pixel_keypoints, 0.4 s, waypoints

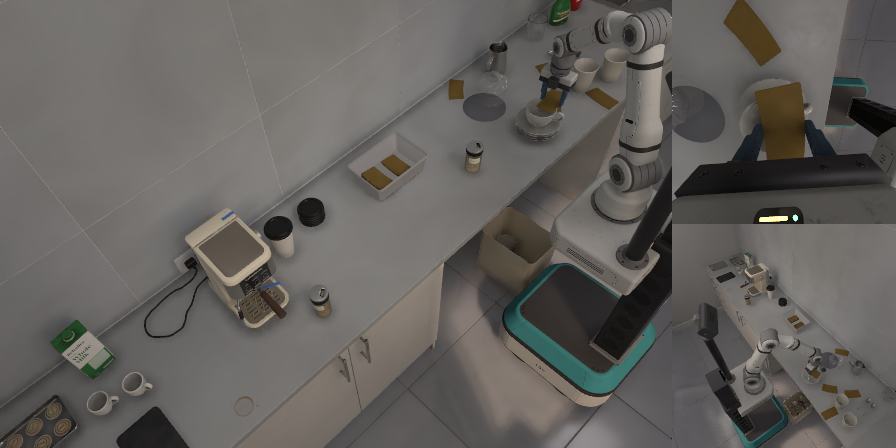R 763 -440 1965, 10 60 80, 75 48 -46, 58. Base. Camera 1534, -11 -59 -80

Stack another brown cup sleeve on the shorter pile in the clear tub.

R701279498685320491704320504 B500500500
